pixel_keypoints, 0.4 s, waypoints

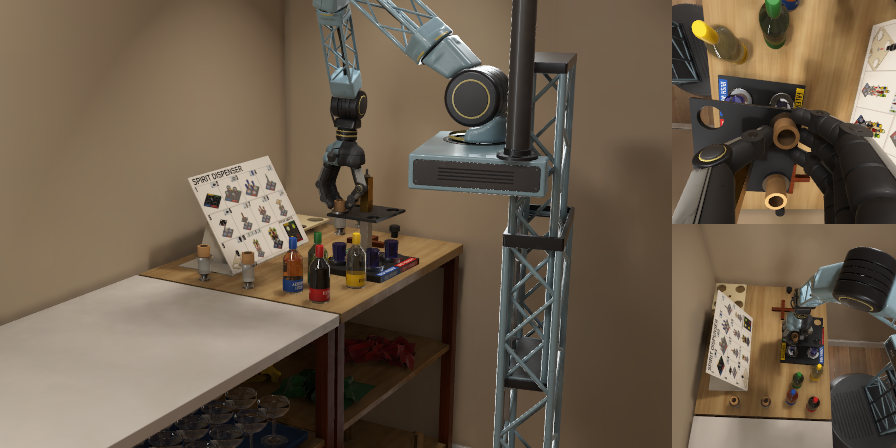R 16 -65 2851, -8 97 22, -88 -17 44, 28, tips 0 -24 175, 30 18 176, 0 27 179, -30 19 176. Base. Camera 827, 1 -97 -24

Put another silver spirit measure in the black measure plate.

R508402500514467500496462501t500499500i500500500m500501500r500501500 B500500500
